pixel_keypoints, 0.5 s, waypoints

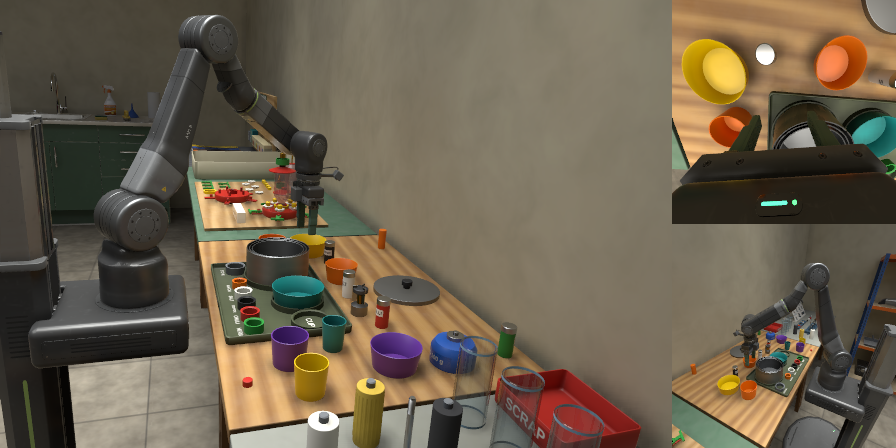R -83 8 1414, -6 96 27, 46 27 -85, 66. Base. Camera 533, 6 -96 -28

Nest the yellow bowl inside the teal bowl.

R473445581466497578478508582 B500500500
